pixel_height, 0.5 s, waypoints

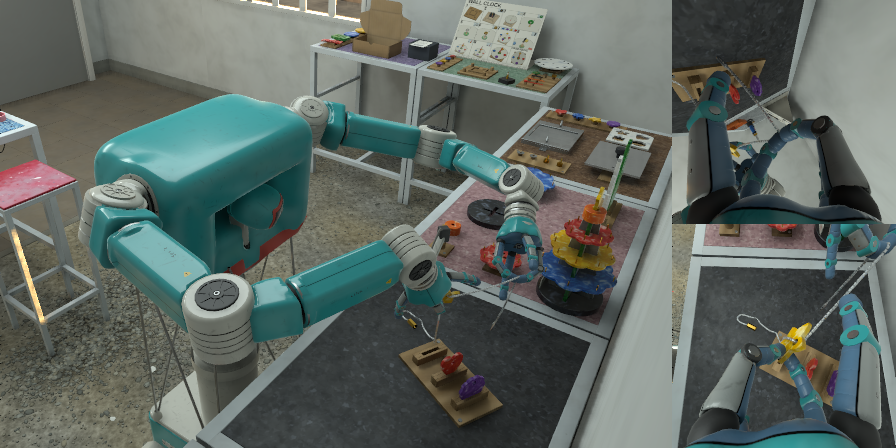R 205 661 809, 39 79 48, 28 40 -87, 0, tips 0 -7 122, 77 0 122, 0 7 123, -76 0 122. L 358 642 840, -17 49 -86, 98 14 -12, 0, tips 0 3 112, 75 0 122, 0 -5 113, -75 0 122. Base. Camera 817, 2 53 85, 100 -3 0

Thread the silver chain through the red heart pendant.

R430306134460492490499t500513491i501500500m500478484r500500500 L527283168510481493501t500493494i500500500m500512491r499500500 B500500500
